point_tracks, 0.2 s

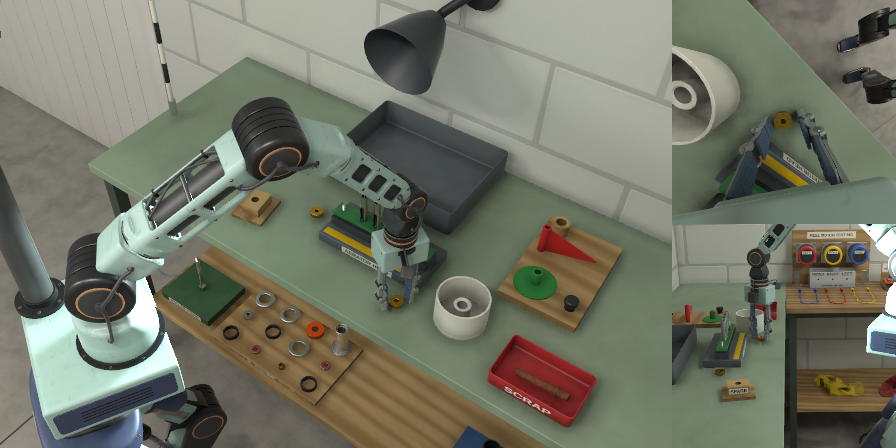R 123 148 1530, 1 69 72, -93 26 -24, 44. Base. Camera 2025, -1 -70 -71
0: (398.1, 256.8, 1.444)
1: (409.6, 291.3, 1.538)
2: (380.8, 300.4, 1.523)
base: (0.000, 0.000, 0.000)

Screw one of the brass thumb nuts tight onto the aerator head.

0: (398.1, 256.5, 1.443)
1: (404.9, 292.6, 1.535)
2: (385.6, 298.6, 1.524)
